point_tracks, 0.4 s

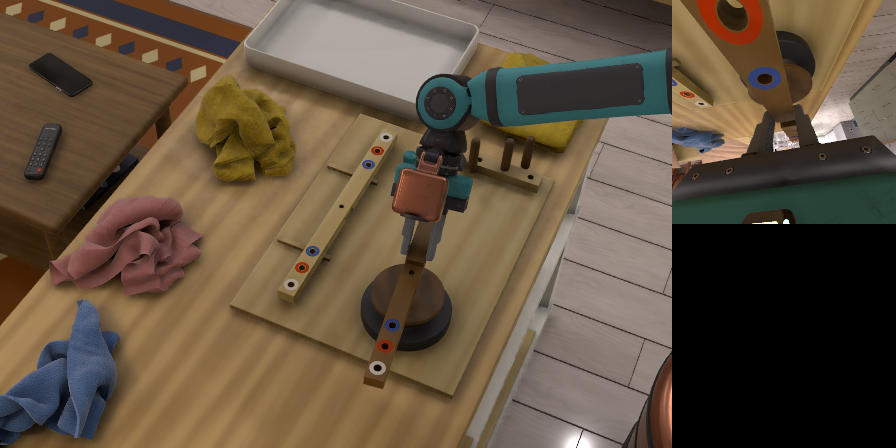R 124 38 1579, -20 96 20, 95 23 -19, 28. Camera 1348, 2 -65 -76
0: (434.6, 170.9, 1.555)
1: (402.1, 244.5, 1.584)
2: (433.0, 252.1, 1.575)

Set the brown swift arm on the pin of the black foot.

0: (433.3, 173.4, 1.560)
1: (409.8, 248.9, 1.586)
2: (422.6, 252.1, 1.582)
